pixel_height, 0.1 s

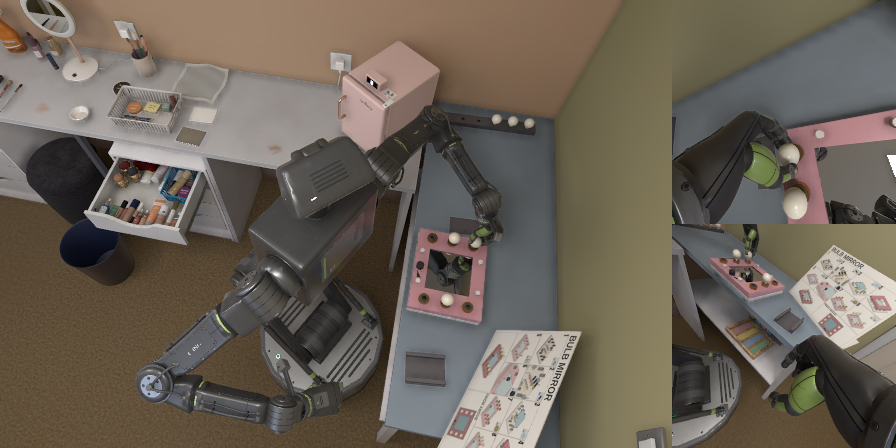R -27 1321 239, -2 96 27, 98 -3 18, 26, tips 15 18 124, 15 75 126, 6 43 74, -10 40 66, -21 39 59. L 455 1357 703, -36 93 -7, -92 -36 -17, 28, tips 15 -25 124, 23 -68 125, 6 -68 124, -10 -40 61, -21 -39 55. Base. Camera 1441, 0 87 49, 100 0 0

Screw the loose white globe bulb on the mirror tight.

R325388119500500500499t500500500i500500500m500500500r500500500l499500500 L477240083500542500486t502474491i498513496m500511496r500500498l500500498 B500500500
